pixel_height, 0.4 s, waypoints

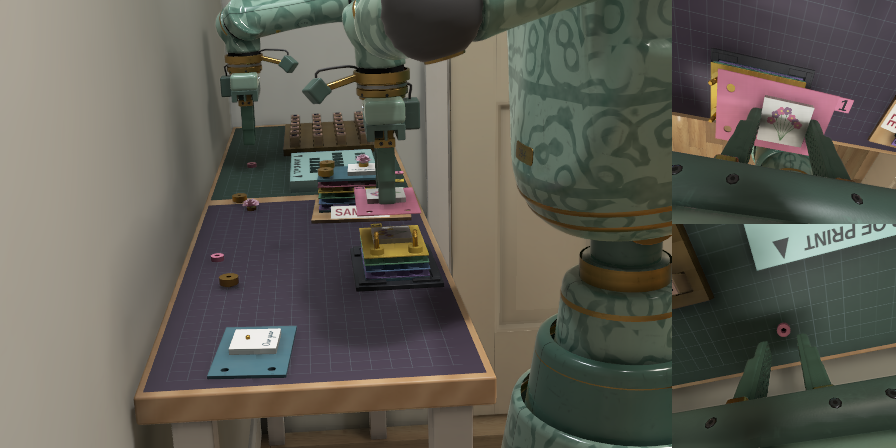R -177 347 1678, 0 100 -1, 4 -1 -100, 29. L 49 310 1134, 0 100 -1, -1 1 100, 48. Base. Camera 406, -1 30 95, 100 5 0

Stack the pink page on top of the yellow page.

R248135058 L387191093500500500495 B500500500
